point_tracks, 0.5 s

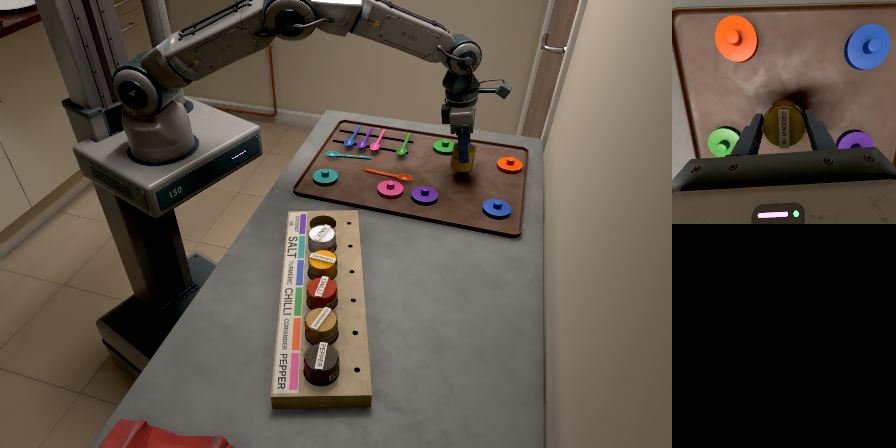R 295 -167 1168, 19 79 58, -25 61 -75, 51. Base. Camera 679, -1 -77 -63
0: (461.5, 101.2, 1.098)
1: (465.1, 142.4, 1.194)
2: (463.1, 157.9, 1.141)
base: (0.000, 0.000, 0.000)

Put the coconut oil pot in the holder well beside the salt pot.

0: (414.9, 105.7, 1.024)
1: (423.6, 151.3, 1.113)
2: (416.8, 165.4, 1.069)
